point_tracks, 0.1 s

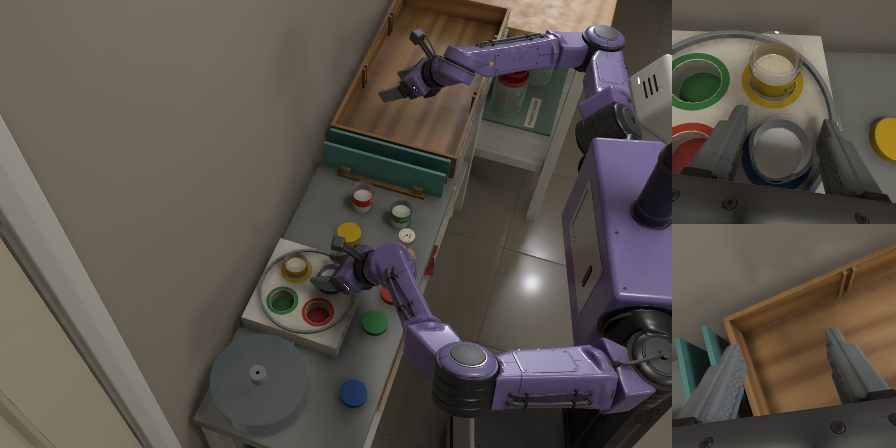R 136 -320 1706, -59 5 81, 58 -66 46, 70. L -19 97 1550, -62 8 78, 53 -69 49, 61. Camera 1395, -1 -58 -82
0: (429.4, 73.5, 1.609)
1: (382.8, 96.0, 1.685)
2: (404.2, 73.5, 1.727)
10: (362.8, 267.6, 1.456)
11: (336.0, 255.6, 1.570)
12: (315.3, 283.5, 1.530)

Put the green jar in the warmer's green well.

0: (429.4, 73.5, 1.609)
1: (382.9, 96.0, 1.685)
2: (404.2, 73.5, 1.727)
10: (362.9, 262.3, 1.440)
11: (335.9, 250.5, 1.554)
12: (314.9, 278.5, 1.514)
